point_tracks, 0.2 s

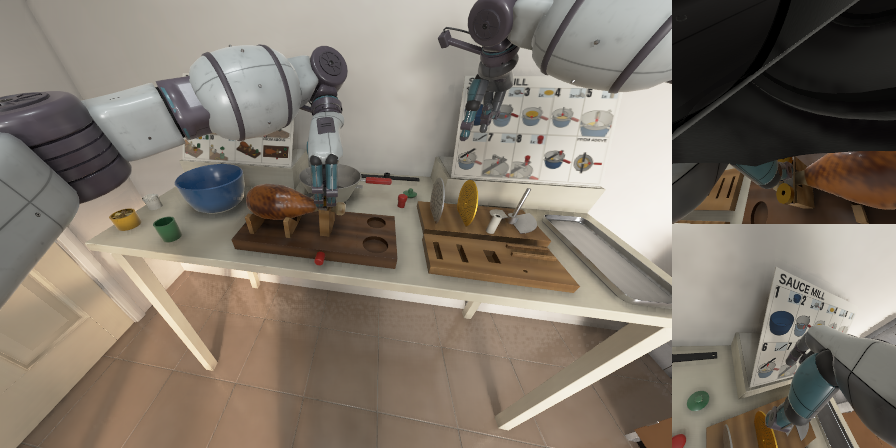R 368 -250 591, 1 81 59, 77 -38 51, 59, tips 21 4 153, 21 112 155, 9 54 93. L -27 -64 506, 2 83 56, -15 -55 82, 15, tips 22 -41 153, 34 -76 155, 9 -76 154. Base. Head 0 36. Camera 393, 0 -80 -60
0: (493.1, 73.5, 0.520)
1: (467.7, 130.7, 0.571)
2: (481.2, 125.7, 0.611)
3: (0.021, 0.004, 0.153)
4: (0.021, 0.112, 0.155)
5: (0.009, 0.054, 0.093)
10: (320.3, 139.7, 0.439)
11: (322.3, 191.4, 0.520)
12: (323.9, 198.4, 0.491)
13: (0.022, -0.041, 0.153)
14: (0.034, -0.076, 0.155)
15: (0.009, -0.076, 0.154)
base: (0.000, 0.000, 0.000)
head: (-0.001, 0.637)

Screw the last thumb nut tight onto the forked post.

0: (493.0, 73.7, 0.520)
1: (467.6, 130.9, 0.571)
2: (481.1, 125.9, 0.611)
3: (0.022, 0.004, 0.153)
5: (0.009, 0.054, 0.092)
10: (322.4, 139.8, 0.438)
11: (324.2, 193.0, 0.513)
12: (322.3, 197.1, 0.497)
13: (0.021, -0.049, 0.150)
14: (0.033, -0.072, 0.153)
15: (0.009, -0.072, 0.153)
head: (0.001, 0.637)
